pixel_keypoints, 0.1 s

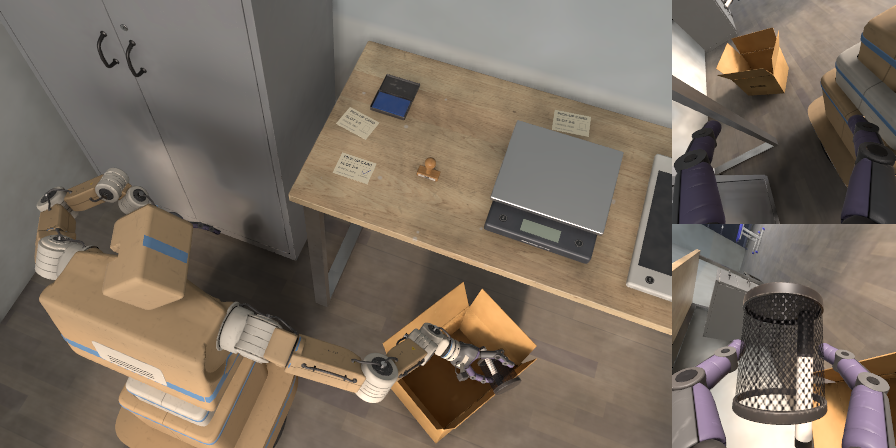R 455 414 1835, 88 43 22, -46 62 63, 72, tips 0 -47 146, 0 42 146. L -398 77 1916, 71 61 36, -63 77 -6, 126, tips 0 75 146, 0 -74 147. Camera 2439, -2 -47 -88

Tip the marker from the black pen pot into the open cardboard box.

R624693504669707504652730496t500515499i500478496 L331501500348567500380509500
